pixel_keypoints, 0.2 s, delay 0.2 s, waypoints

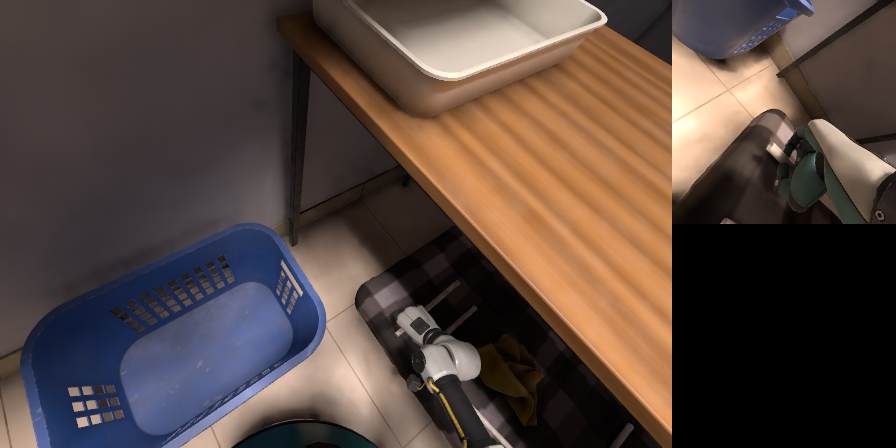R 194 285 860, 8 34 94, -62 -72 32, 1, tips 18 36 105, 19 58 107, 6 45 63, -9 42 57, -20 38 54. Base. Head -16 31. Camera 1019, 14 -50 -85

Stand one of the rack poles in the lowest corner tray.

R560651427556664432553657430t502516491i503483489m500500500r500500500l501501500 B500500500
